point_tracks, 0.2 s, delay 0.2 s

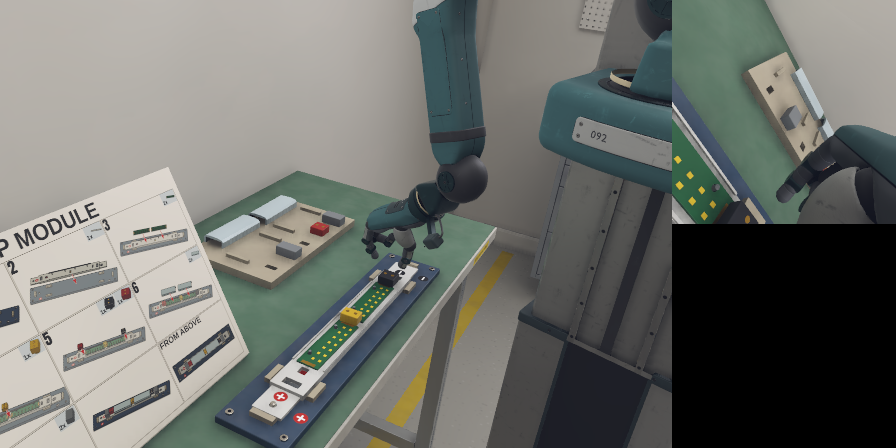R 92 59 1132, 5 73 68, -88 -29 38, 23, tips 15 20 124, 15 73 125, 6 44 74. Base. Camera 606, 9 -90 -43
0: (387.5, 205.3, 1.051)
1: (398.4, 260.3, 1.124)
2: (376.1, 252.7, 1.140)
3: (0.015, 0.020, 0.124)
4: (0.015, 0.073, 0.125)
5: (0.006, 0.044, 0.074)
base: (0.000, 0.000, 0.000)

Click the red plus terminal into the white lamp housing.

0: (355.9, 183.5, 1.115)
1: (368.4, 236.4, 1.189)
2: (347.9, 229.4, 1.206)
